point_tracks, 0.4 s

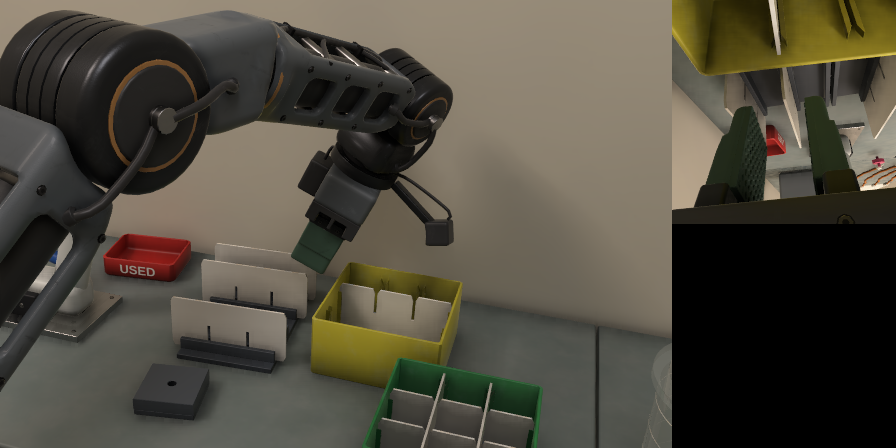R -20 25 827, -45 77 46, -21 41 -89, 28. Base. Camera 467, 4 -91 -42
0: (368.6, 154.6, 0.772)
1: (320.9, 237.0, 0.848)
2: (310.1, 256.7, 0.806)
base: (0.000, 0.000, 0.000)

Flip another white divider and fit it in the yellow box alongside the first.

0: (355.1, 161.7, 0.779)
1: (307.1, 245.4, 0.850)
2: (298.6, 260.1, 0.817)
